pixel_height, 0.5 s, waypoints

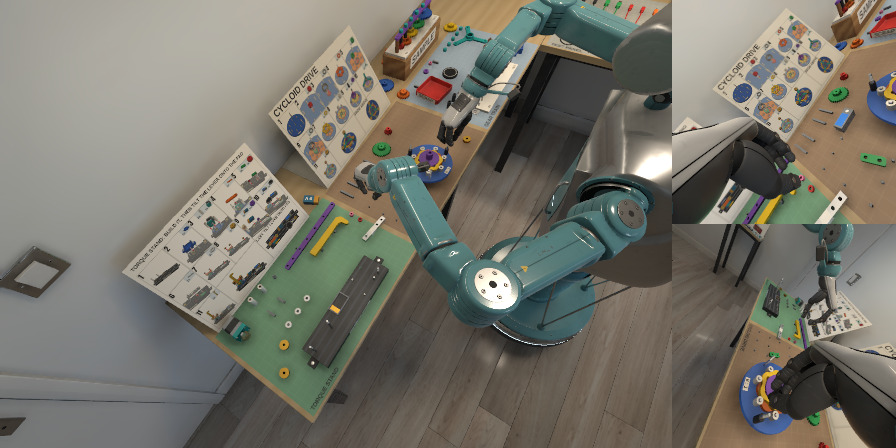R 230 782 675, 1 100 0, -85 0 -53, 4, tips 15 37 124, 24 55 125, 7 55 125. L -7 773 510, 0 100 -1, 63 0 -78, 16, tips 15 -31 125, 24 -63 126, 7 -63 126. Base. Camera 916, -11 87 47, 99 13 0

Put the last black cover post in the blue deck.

R431162123500505501496t499506498i499498499m500496498 L370191144500500500500t500501500i500500500m500500500 B500500500
